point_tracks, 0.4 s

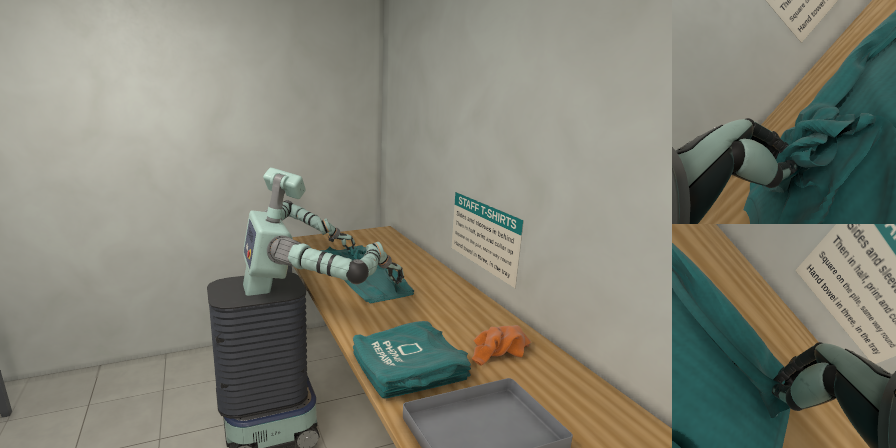R 276 268 2098, 8 94 32, 95 -17 26, 0, tips 13 39 102, 17 50 105, 3 46 103. L 78 142 2493, 26 89 37, -92 34 -19, 0, tips 15 -38 102, 19 -50 105, 4 -48 104. Base. Camera 960, -1 -95 -31
0: (393.5, 256.9, 2.060)
1: (392.4, 281.0, 2.096)
2: (396.4, 280.2, 2.101)
3: (0.013, 0.039, 0.102)
4: (0.017, 0.050, 0.105)
5: (0.003, 0.046, 0.103)
10: (343.6, 229.4, 2.448)
11: (347.4, 249.3, 2.491)
12: (350.7, 248.0, 2.495)
13: (0.015, -0.038, 0.102)
14: (0.019, -0.050, 0.105)
15: (0.004, -0.048, 0.104)
base: (0.000, 0.000, 0.000)

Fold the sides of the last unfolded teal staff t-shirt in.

0: (395.5, 256.0, 2.056)
1: (394.6, 280.1, 2.093)
2: (398.6, 279.2, 2.098)
3: (0.015, 0.051, 0.096)
4: (0.017, 0.037, 0.100)
5: (0.004, 0.044, 0.102)
10: (344.8, 226.3, 2.448)
11: (348.5, 246.3, 2.490)
12: (351.8, 245.1, 2.494)
13: (0.015, -0.050, 0.096)
14: (0.017, -0.038, 0.100)
15: (0.003, -0.044, 0.102)
